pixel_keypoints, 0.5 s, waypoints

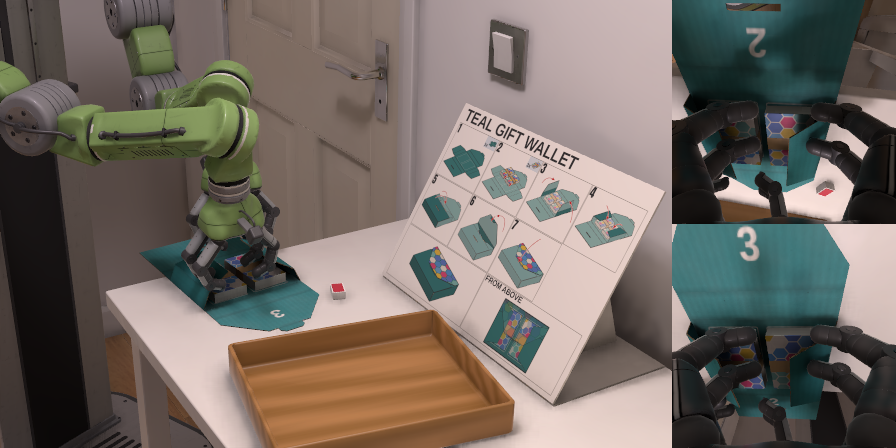R -156 82 1575, -1 84 54, -84 28 -46, 44, tips 18 -30 131, 18 30 130, -18 30 131, -18 -30 131. L -163 35 1679, 3 96 27, 84 -17 52, 43, tips 18 30 131, 18 -30 131, -18 -30 130, -18 29 130. Base. Camera 747, -1 -91 -41

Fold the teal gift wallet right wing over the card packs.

R394489502414580502377598501t500500500i500500500m500500500r500500500 L396432503419533505383546503t500499499i500500500m500501501r500499501 B500500500
